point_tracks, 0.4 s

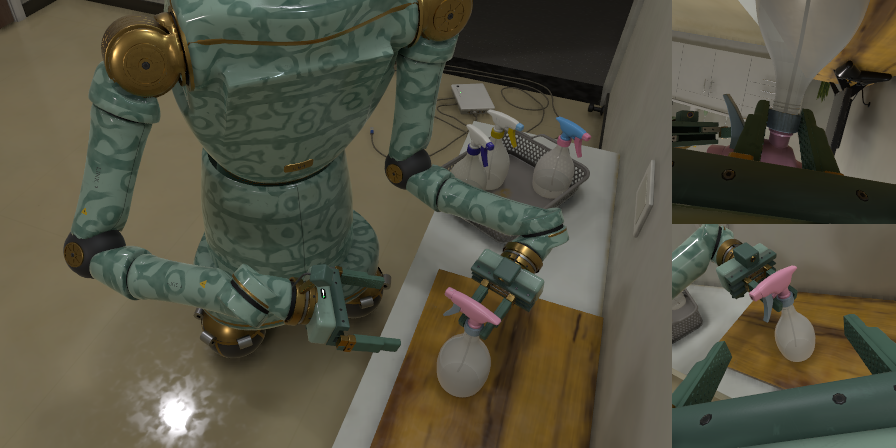R 72 135 923, 93 16 34, 14 69 -71, 110. L 228 165 986, -61 75 -25, 76 46 -46, 29. Camera 959, 1 -72 -69
0: (308.2, 302.0, 0.882)
1: (373.9, 279.1, 0.969)
2: (390.8, 346.4, 0.877)
10: (513.7, 267.8, 1.017)
11: (487.3, 332.2, 0.975)
12: (461.5, 316.0, 0.997)

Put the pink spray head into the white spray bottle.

0: (308.4, 302.1, 0.882)
1: (374.1, 279.1, 0.969)
2: (391.0, 346.4, 0.876)
10: (512.3, 271.4, 1.022)
11: (483.8, 334.2, 0.983)
12: (462.6, 320.8, 1.001)
